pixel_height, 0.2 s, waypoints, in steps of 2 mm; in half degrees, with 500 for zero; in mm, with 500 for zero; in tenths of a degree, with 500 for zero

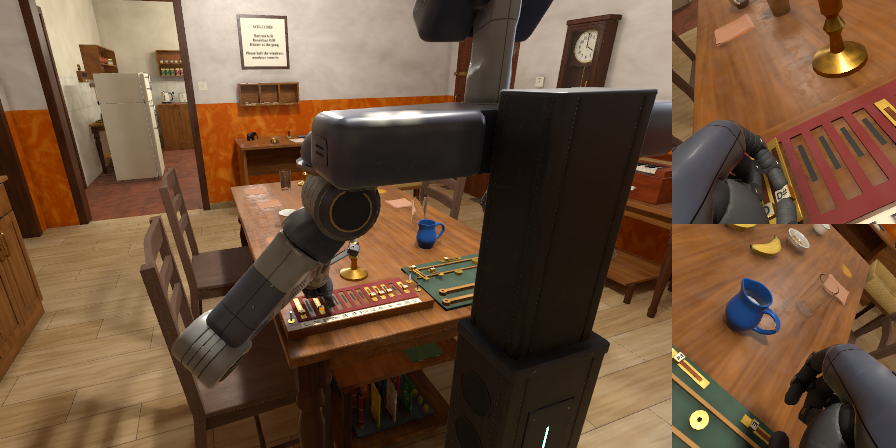R 514 442 1176, 0 100 0, -46 0 89, 14, tips 17 27 107, 17 67 108, 6 44 74, -10 40 66, -21 40 59. L -26 567 873, 26 96 8, 34 -2 -94, 2, tips 18 -34 106, 18 -57 108, 6 -46 62, -10 -43 56, -22 -42 51. Base. Camera 1375, -1 36 93, 100 1 0

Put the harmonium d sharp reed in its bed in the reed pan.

R493216467500500500499t500500500i500500500m500500500r500500500l500500500 L328302403501500499498t501491496i502510494m500500500r500501500l500500500
